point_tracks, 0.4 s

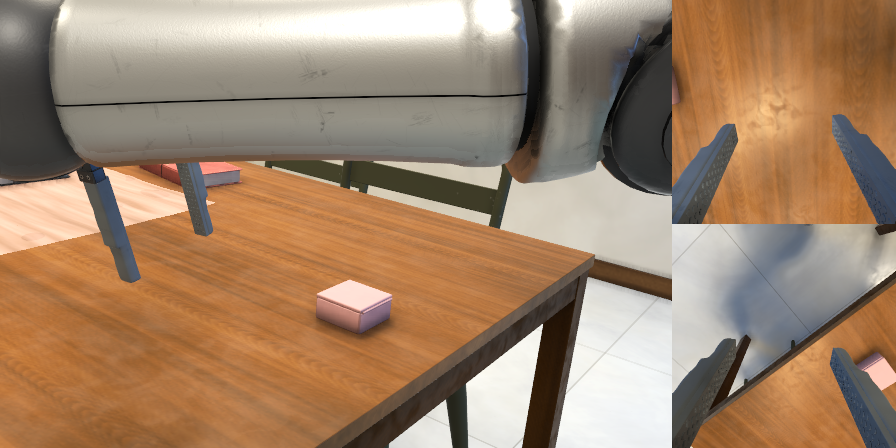R 272 -75 728, -7 95 30, -99 -3 -14, 80. L -157 19 661, 15 88 44, -59 44 -68, 80. Camera 390, 7 -95 -30
0: (625.2, 27.6, 0.691)
1: (648.1, 151.4, 0.735)
2: (556.0, 147.2, 0.721)
10: (128.8, 120.1, 0.608)
11: (122.5, 269.2, 0.627)
12: (203.8, 219.5, 0.695)

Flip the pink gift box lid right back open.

0: (625.1, 27.6, 0.692)
1: (648.1, 151.3, 0.735)
2: (556.0, 147.2, 0.721)
10: (212.4, 184.9, 0.707)
11: (206.7, 314.8, 0.715)
12: (266.2, 269.6, 0.790)
